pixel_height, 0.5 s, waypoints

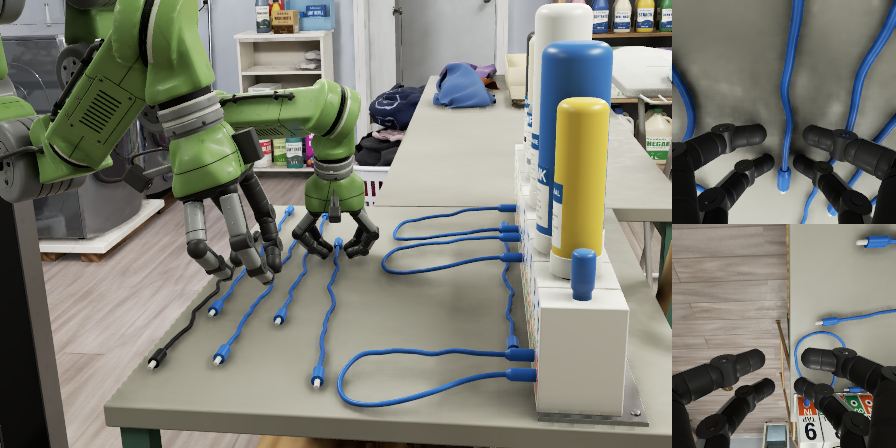R -96 295 810, 29 95 -5, 17 0 99, 26, tips 18 -21 130, 18 21 130, -18 16 147, -18 -16 147. L -14 452 1312, 1 96 28, -100 0 3, 26, tips 18 21 131, 18 -21 130, -18 -16 147, -18 16 147. Base. Camera 463, -1 29 96, 100 4 0

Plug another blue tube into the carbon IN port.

R251269168500500500499t500501500i500500501m500500500r500500500 L337251008500500500499t500500500i500500500m500498500r500500500 B500500500
